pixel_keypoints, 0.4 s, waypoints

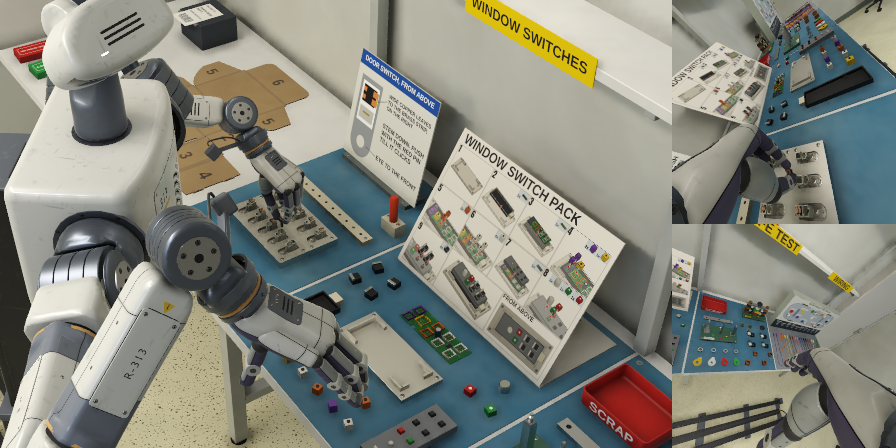R -37 168 1141, 0 78 63, 100 3 -4, 96, tips 15 -12 123, 21 106 124, 4 106 125, -13 107 122, -28 104 102. L -110 -17 2123, 4 81 59, -82 -31 48, 0, tips 15 -35 125, 16 -58 126, 7 -43 70, -10 -41 63, -22 -39 57. Base. Camera 1392, 0 -78 -63

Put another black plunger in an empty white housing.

R463610500 L441417503440488504450495502t500497499i500503499m500500500r500500500l501500501 B500500500
